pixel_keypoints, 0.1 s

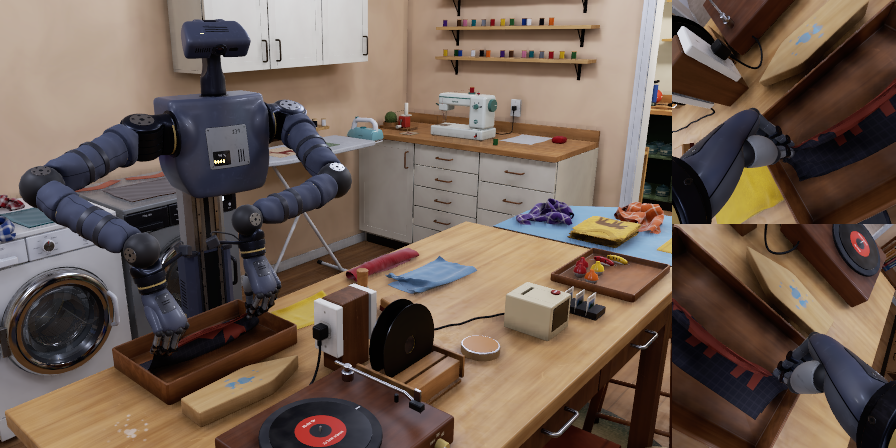R -362 262 1370, -26 81 53, 73 52 -44, 0, tips 12 47 123, 22 48 125, 1 52 127, -13 47 122, -27 49 109. L -205 209 1528, -26 81 53, -62 -56 55, 0, tips 17 -43 125, 23 -55 127, 5 -49 127, -13 -47 122, -28 -49 109. Base. Camera 734, -2 -95 -30

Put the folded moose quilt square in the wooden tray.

R343630498334687498340695498t507531482i497480489m504488493r500501500l499500500 L427582497415635497420643497t503461480i495526488m500512493r500499500l500499500 B500500500
